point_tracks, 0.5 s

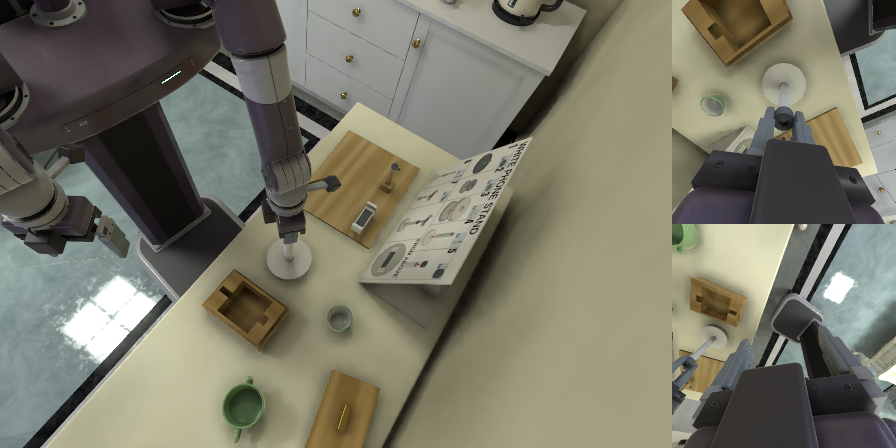R -396 36 615, -9 45 89, -100 -3 -8, 94. L -99 14 796, -10 45 89, -25 -88 41, 27. Base. Camera 1694, 9 -45 -89
0: (43.2, 209.3, 0.508)
1: (124.3, 246.6, 0.620)
2: (49.4, 244.9, 0.610)
10: (286.4, 201.0, 0.689)
11: (285.2, 219.9, 0.806)
12: (289.6, 240.1, 0.786)
base: (0.000, 0.000, 0.000)

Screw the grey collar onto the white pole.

0: (43.8, 209.7, 0.508)
1: (124.7, 246.9, 0.620)
2: (49.7, 245.2, 0.610)
10: (286.6, 202.0, 0.692)
11: (295.7, 220.7, 0.811)
12: (278.6, 241.0, 0.786)
